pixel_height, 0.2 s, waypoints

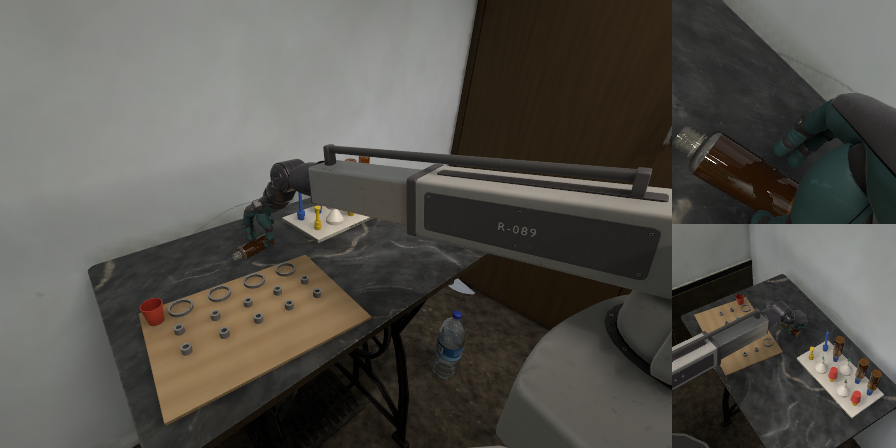R -201 468 770, -3 100 -4, -76 1 65, 49, tips 15 15 122, 24 80 123, 6 80 123, -9 31 78, -18 32 70. Base. Camera 499, 1 48 88, 100 -1 0

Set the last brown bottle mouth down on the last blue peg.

R258238030486500512501t500499500i500500500m500500500r500500499l500500501 B500500500
